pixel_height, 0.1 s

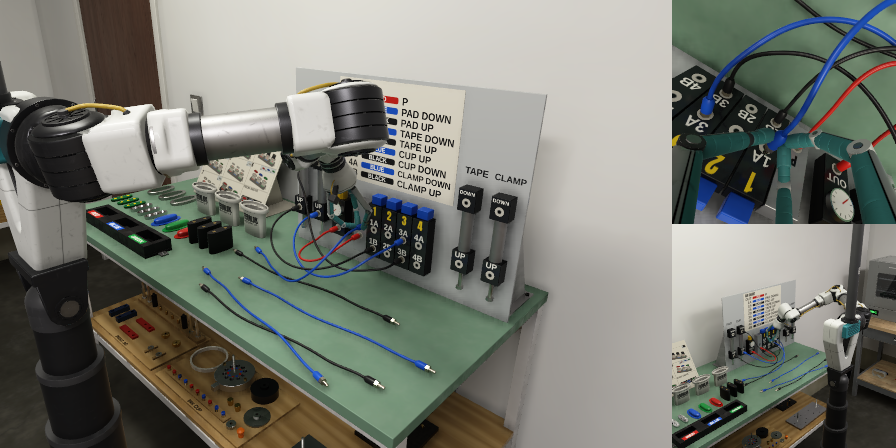R 62 500 1196, 31 88 35, -76 0 65, 7, tips 0 -17 199, 4 5 197, -5 3 198. Base. Camera 668, 1 38 92, 100 -1 0

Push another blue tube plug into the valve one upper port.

R358232142501500500499t500519494i491484493m508484494 B500500500
